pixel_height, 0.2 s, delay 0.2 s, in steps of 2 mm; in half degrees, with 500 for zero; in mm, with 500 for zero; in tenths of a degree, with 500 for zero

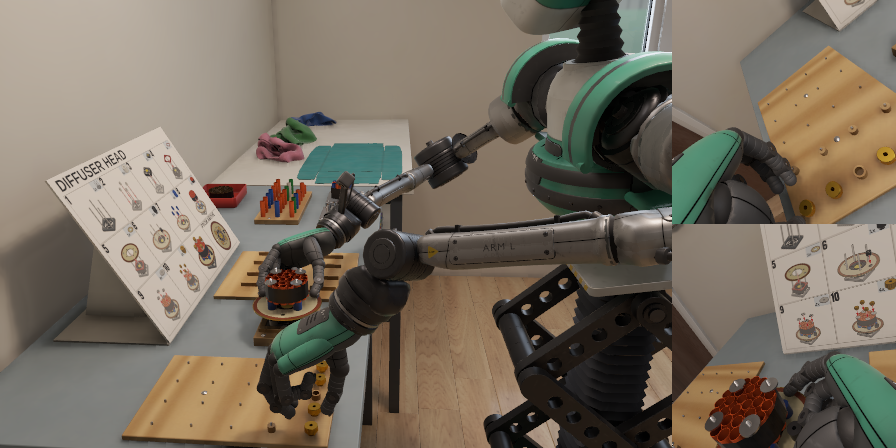R -87 418 845, -9 50 -86, -100 -2 9, 47, tips 18 4 124, 15 89 125, 6 44 74, -10 40 66, -21 39 59. L -42 423 561, 0 100 1, 99 0 -10, 27, tips 15 -26 124, 23 -68 125, 6 -68 125, -10 -40 66, -21 -39 60. Base. Camera 1296, -1 34 94, 100 2 0

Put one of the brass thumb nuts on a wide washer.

R288292437501500499499t498501500i498499500m500500500r500500500l500500500 L308406434500500500501t500501500i500500501m500500500r500500500l500500500 B500500500
